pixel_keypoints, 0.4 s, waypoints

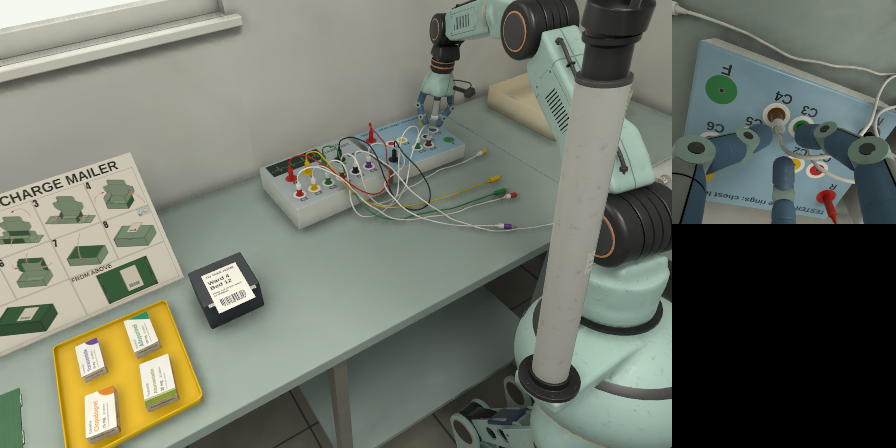R 267 -280 1308, -3 78 62, -94 18 -28, 21, tips 0 -19 147, 16 9 147, -16 9 146. Base. Camera 785, -6 -75 -65

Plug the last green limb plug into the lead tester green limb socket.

R608299427622351434605364441t500500500i501501500m499501500 B500500500
